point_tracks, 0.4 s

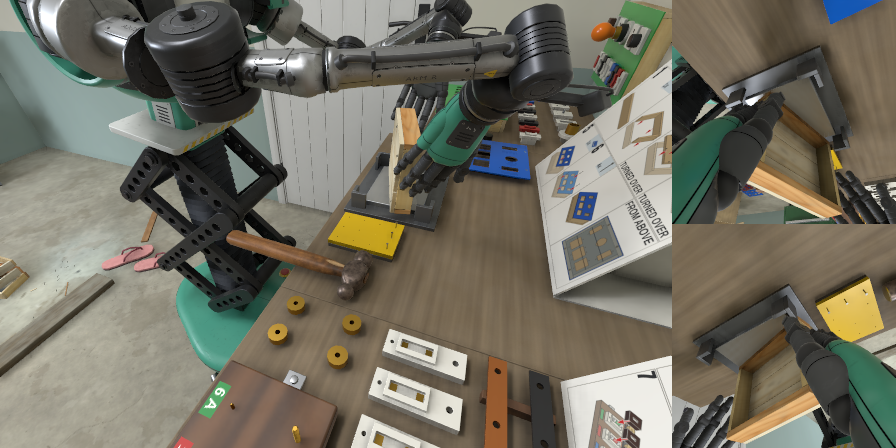R 170 -151 521, -3 -44 90, -27 87 42, 28, tips 56 104 74, 26 139 102, 4 153 102, -18 145 97, -39 120 88. L 185 -236 628, -26 75 -61, 21 -57 -79, 28, tips 55 -104 74, 26 -141 100, 5 -153 102, -17 -142 101, -39 -121 88. Base. Camera 1185, -2 -78 -62
0: (469.0, 147.3, 0.414)
1: (445.4, 115.5, 0.511)
2: (433.5, 144.5, 0.531)
3: (0.056, 0.104, 0.074)
4: (0.026, 0.139, 0.102)
5: (0.004, 0.153, 0.102)
6: (-0.018, 0.145, 0.097)
7: (-0.039, 0.120, 0.088)
10: (433.6, 74.4, 0.702)
11: (434.7, 91.8, 0.609)
12: (423.9, 113.2, 0.648)
13: (0.055, -0.104, 0.074)
14: (0.026, -0.141, 0.100)
15: (0.005, -0.153, 0.102)
16: (-0.017, -0.142, 0.101)
17: (-0.039, -0.121, 0.088)
base: (0.000, 0.000, 0.000)

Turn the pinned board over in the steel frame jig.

0: (466.0, 146.8, 0.420)
1: (442.6, 114.5, 0.516)
2: (430.8, 143.0, 0.537)
3: (0.056, 0.103, 0.075)
4: (0.026, 0.142, 0.098)
7: (-0.040, 0.122, 0.086)
10: (431.9, 75.8, 0.702)
11: (432.8, 92.0, 0.608)
12: (421.9, 113.8, 0.646)
14: (0.026, -0.144, 0.096)
15: (0.005, -0.153, 0.103)
16: (-0.017, -0.145, 0.097)
17: (-0.039, -0.123, 0.085)
